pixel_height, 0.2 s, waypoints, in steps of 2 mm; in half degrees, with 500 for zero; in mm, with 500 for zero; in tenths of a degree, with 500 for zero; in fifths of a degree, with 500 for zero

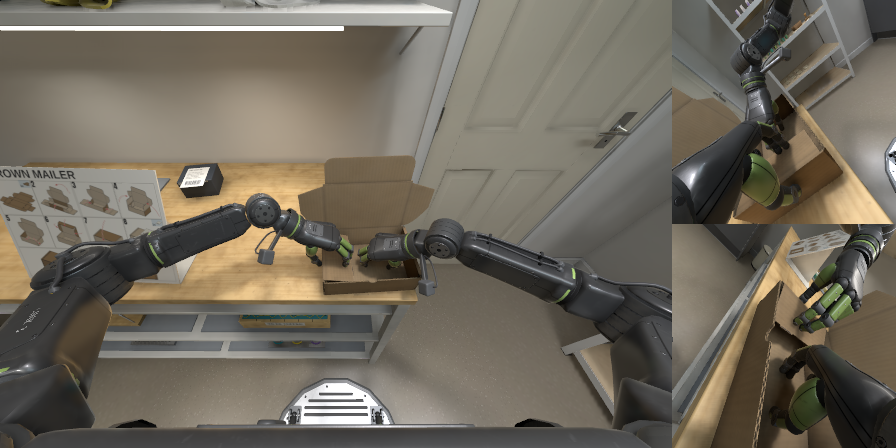R 119 546 340, 3 97 23, -97 -3 26, 50, tips 13 16 123, 23 81 125, 6 80 125, -10 40 65, -21 40 58. L -11 496 318, 20 98 1, -98 20 2, 53, tips 15 -13 124, 24 -80 125, 7 -81 125, -10 -40 67, -21 -39 60. Base. Head 0 48. Camera 1424, 0 74 67, 100 0 0

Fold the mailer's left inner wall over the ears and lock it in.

R379268429498500496502t502499501i501500501m500500500r500500499l500500500 L331261462500500508499t500499500i500500500m499501500r500500500l500500500 B500500500
